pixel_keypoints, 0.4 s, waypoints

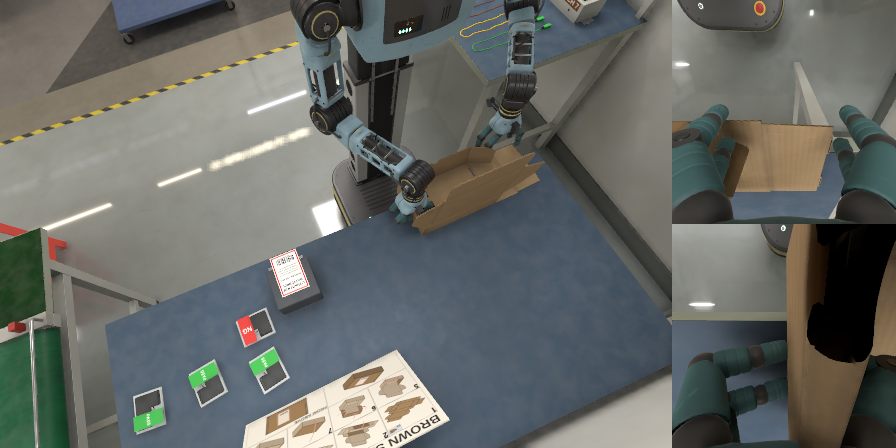R 219 -29 1101, 8 39 92, 92 -39 8, 3, tips 19 -2 107, 19 17 107, -19 18 106, -19 -2 106. L 508 -249 1145, 12 51 85, 92 -38 10, 104, tips 19 60 131, 19 -60 131, -19 -60 131, -19 60 131. Base. Camera 1811, -7 -39 -92

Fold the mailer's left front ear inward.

R576458509569487508573483507t500507495i500492495m500492496r500510493 L669378466674401477636425476i500499500m500500499r500500500 B500500500
